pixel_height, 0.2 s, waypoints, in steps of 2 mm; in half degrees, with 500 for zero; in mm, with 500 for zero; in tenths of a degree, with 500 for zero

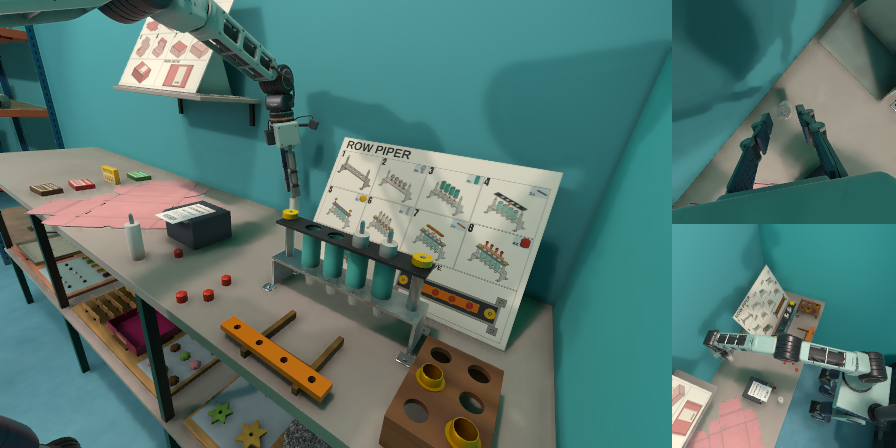R -106 245 841, 16 98 7, 38 1 -92, 44. Base. Camera 1165, 3 39 92, 100 -8 0

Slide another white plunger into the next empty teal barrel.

R293192450500500500500 B500500500
